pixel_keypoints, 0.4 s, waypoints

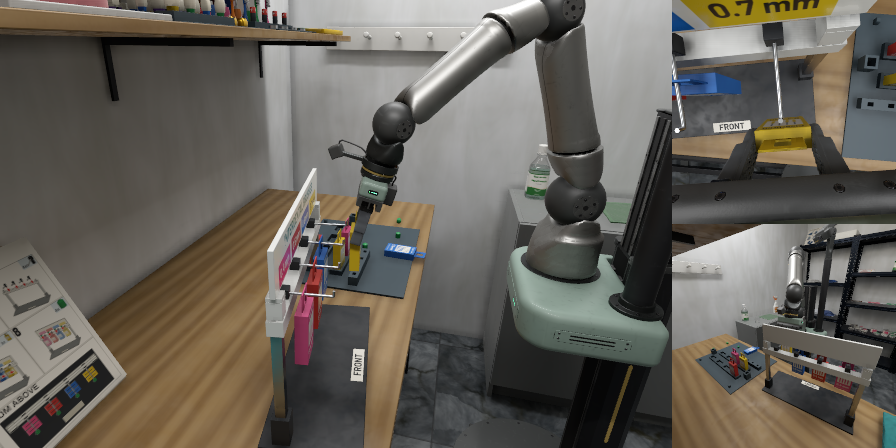R 43 17 869, -27 88 39, 10 -38 92, 51. Base. Camera 573, 1 -92 -38

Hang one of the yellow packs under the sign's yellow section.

R519433507500525511503505504 B500500500
